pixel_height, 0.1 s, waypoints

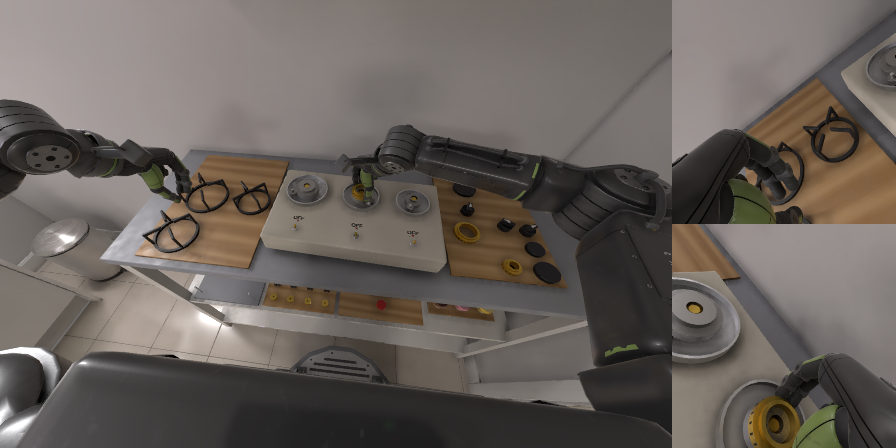R 73 437 439, -1 100 -1, -24 0 97, 49, tips 15 15 124, 24 79 125, 7 78 125, -10 42 56, -22 42 51. L -338 349 342, 0 100 0, -10 0 -100, 13, tips 15 -33 124, 24 -61 125, 6 -61 125, -10 -40 66, -21 -39 59. Base. Camera 544, 0 80 59, 100 0 0

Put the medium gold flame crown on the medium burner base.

R362189107500499500486t500515498i499491499m499493499r500501500l500500500 L178192195500500500500t500500500i500500500m500500500r500500499l501500499 B500501499
